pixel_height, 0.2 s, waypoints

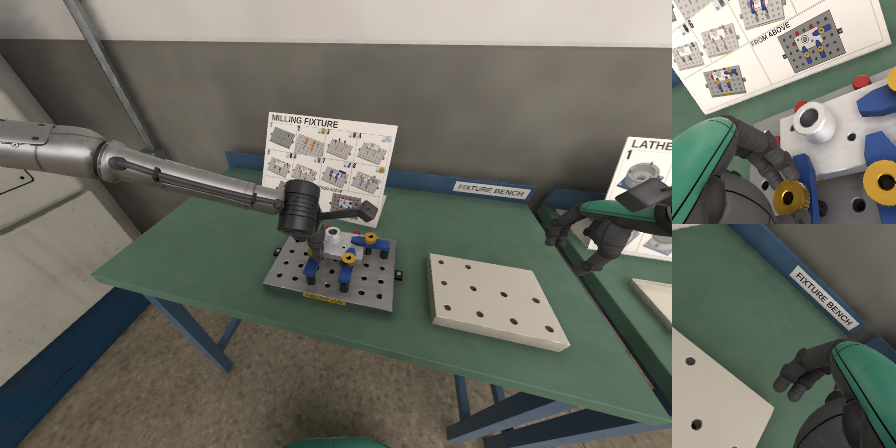R 408 295 262, 0 100 0, 14 0 99, 50, tips 15 15 124, 24 79 125, 6 79 125, -10 40 66, -22 39 60. L -47 380 349, -1 100 0, 11 0 -99, 23, tips 18 -27 125, 23 -64 125, 6 -66 125, -10 -40 60, -21 -40 54. Base. Head -2 35. Camera 471, 0 66 75, 100 0 0

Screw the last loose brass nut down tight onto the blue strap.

R567252177500500500501t500499500i501501500m500500500r500500499l500500500 L312247091500553499485t499471490i498510497m500510496r500499498l500499498 B500500500
